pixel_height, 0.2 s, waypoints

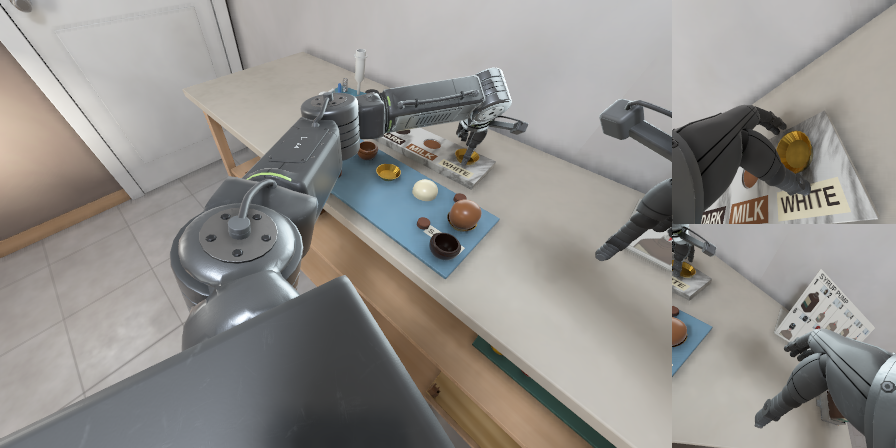R 331 238 181, 0 100 0, 88 0 47, 81, tips 13 -10 103, 18 89 104, 3 90 105, -11 90 102, -24 88 86. L 334 401 570, 1 100 0, -49 1 -87, 75, tips 13 4 105, 20 -83 105, 5 -84 105, -8 -34 55, -18 -33 49. Base. Camera 445, 0 77 64, 100 0 0

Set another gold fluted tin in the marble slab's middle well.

R631234206 L460142073500500500499t500500500i500500500m500501500r500500501l500500500 B500500500
